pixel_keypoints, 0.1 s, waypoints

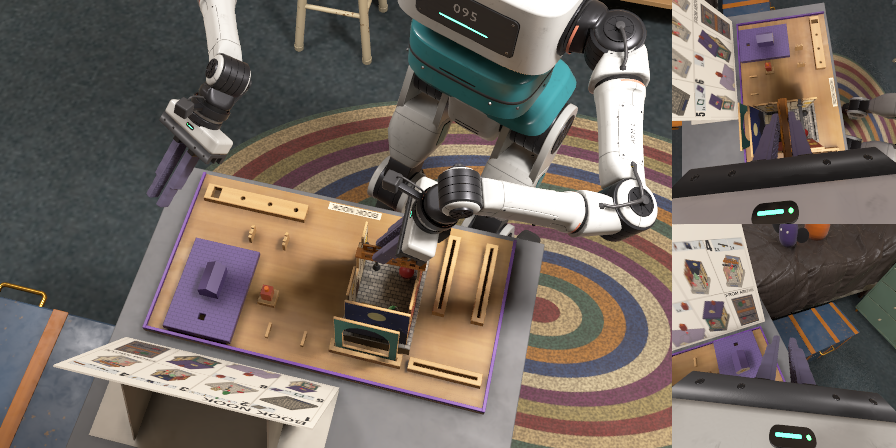R -317 -51 1555, -52 78 35, -69 -63 36, 18. L 81 45 1475, -38 35 85, 23 -86 46, 17. Base. Camera 1550, -2 -48 -88

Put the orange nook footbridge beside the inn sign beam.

R355376500331467500318448500 L575509508545537505542552510 B500500500
